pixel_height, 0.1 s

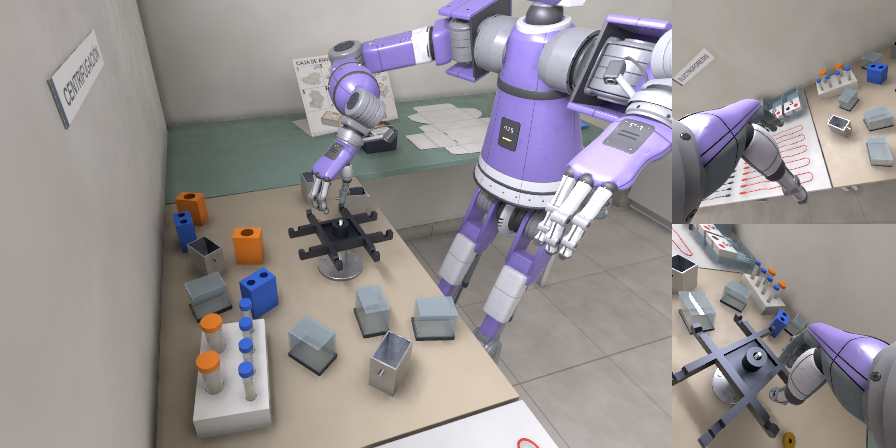R -7 507 828, -2 100 0, -74 -2 -67, 42, tips 16 18 125, 23 75 125, 6 75 125, -10 41 61. L 301 301 438, 0 100 0, 84 0 54, 96, tips 15 12 123, 21 -106 124, 4 -106 125, -13 -107 122. Base. Camera 657, 0 56 83, 100 0 0

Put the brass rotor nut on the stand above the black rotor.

R324195137500483499499t500500500i500499500m500499500r500499504 L574223356500500500500 B500500500
